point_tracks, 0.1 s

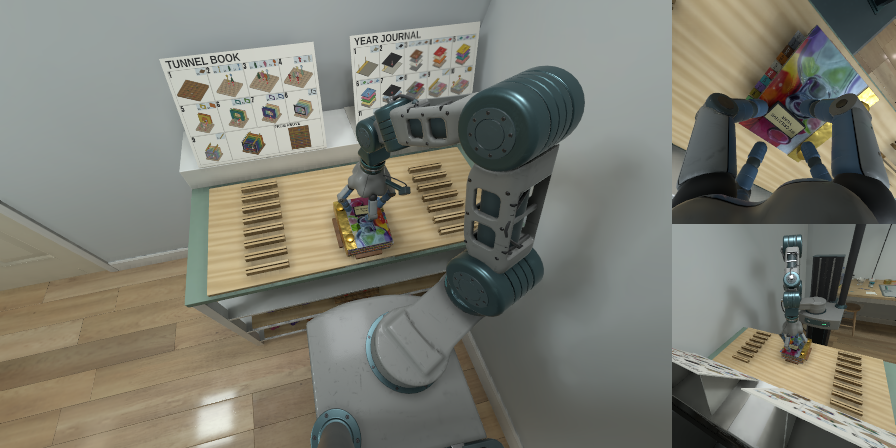R 86 -56 791, -1 53 85, -99 13 -9, 72, tips 0 -42 157, 41 0 157, 0 49 157, -49 0 157. Base. Head -10 58. Camera 738, 0 -53 -85
0: (369.0, 176.1, 0.689)
1: (379.7, 201.9, 0.795)
2: (348.9, 205.9, 0.787)
3: (0.000, -0.042, 0.157)
4: (0.041, 0.000, 0.157)
5: (0.000, 0.049, 0.157)
6: (-0.049, 0.000, 0.157)
base: (0.000, 0.000, 0.000)
head: (-0.173, 1.013)

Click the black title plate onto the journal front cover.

0: (369.0, 176.1, 0.690)
1: (379.1, 201.9, 0.795)
2: (349.5, 205.8, 0.788)
3: (0.000, -0.044, 0.157)
4: (0.043, 0.000, 0.157)
5: (0.000, 0.044, 0.158)
6: (-0.044, 0.000, 0.158)
